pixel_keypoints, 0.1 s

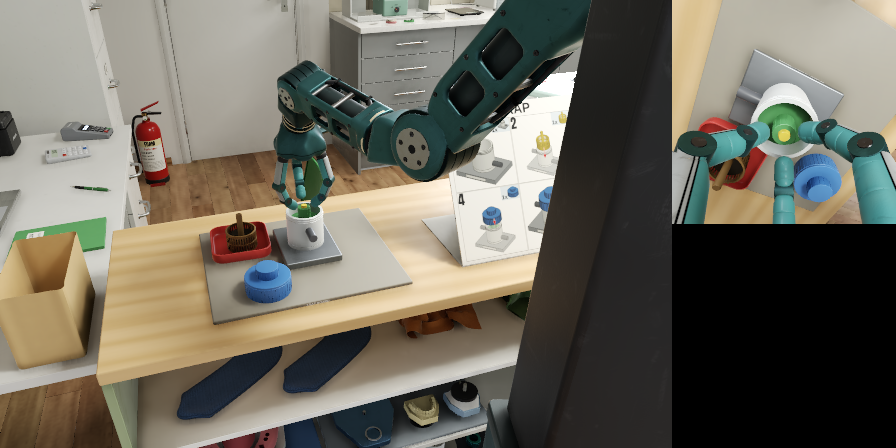R -63 -50 1008, 2 86 50, 23 49 -84, 31, tips 0 -24 152, 20 12 152, -21 12 153. Camera 1442, -2 -87 -50

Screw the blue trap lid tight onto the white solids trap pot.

R454365473457451468461465471t500501500i501500500m500500500
